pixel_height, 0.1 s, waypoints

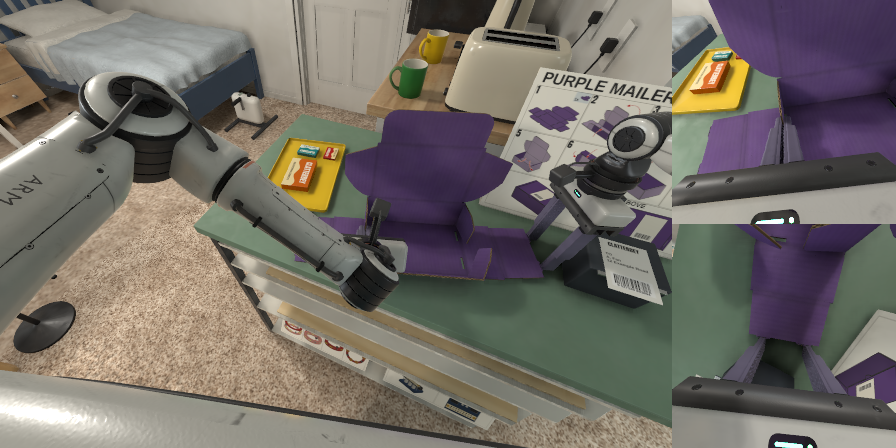R 433 480 310, -2 100 -9, 7 9 99, 68. L 63 479 355, 9 64 77, 99 -1 -11, 2. Base. Head 8 52. Camera 499, 0 79 62, 100 0 0

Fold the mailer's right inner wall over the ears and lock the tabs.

R539241038500501502501 L362237000496501500498 B500500500 E501500
